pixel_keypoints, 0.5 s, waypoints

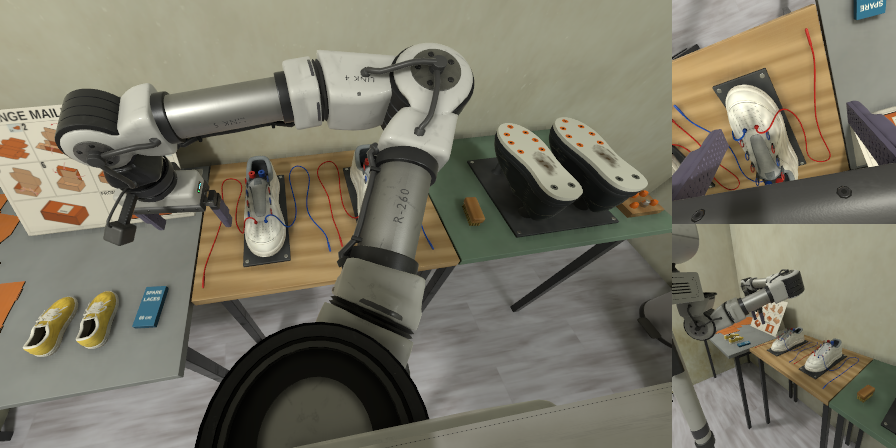R -257 -5 510, 0 43 90, -100 5 -2, 110. Base. Head -9 54. Camera 619, 0 -59 -80

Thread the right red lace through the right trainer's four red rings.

R331512771378555701337557705 B500500500
